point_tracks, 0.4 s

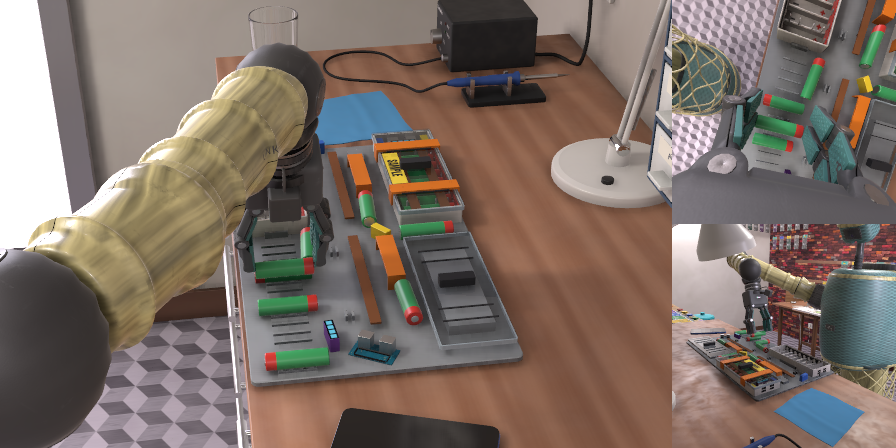R -58 21 1227, -2 64 77, 99 -8 9, 64. Camera 713, -2 -86 -51
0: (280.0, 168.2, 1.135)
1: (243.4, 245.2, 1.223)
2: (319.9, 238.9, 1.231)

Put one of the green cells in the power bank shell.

0: (266.7, 113.4, 1.201)
1: (242.5, 202.8, 1.278)
2: (308.2, 195.0, 1.283)
